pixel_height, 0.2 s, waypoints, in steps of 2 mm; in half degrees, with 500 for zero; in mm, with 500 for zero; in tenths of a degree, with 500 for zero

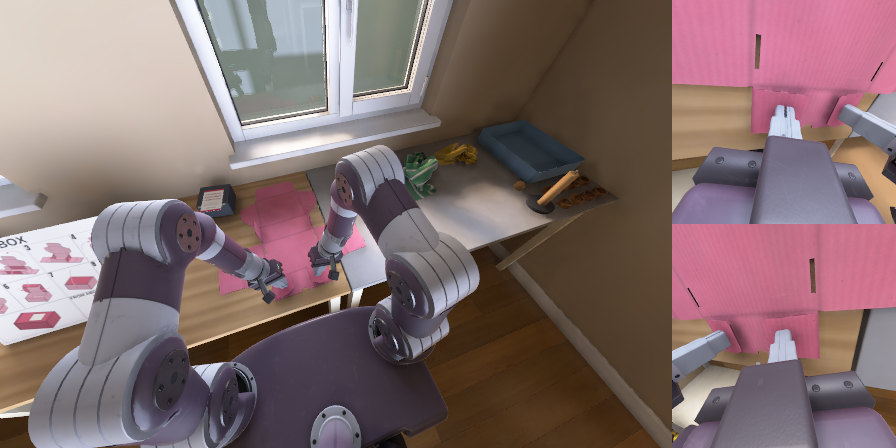R -63 712 321, -32 94 -11, 88 33 33, 0. L -176 711 277, 32 94 11, 88 -33 33, 2. Base. Camera 1516, 0 81 59, 100 0 0

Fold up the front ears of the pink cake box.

R326262417503500492500 L269280419497499508504 B500500500
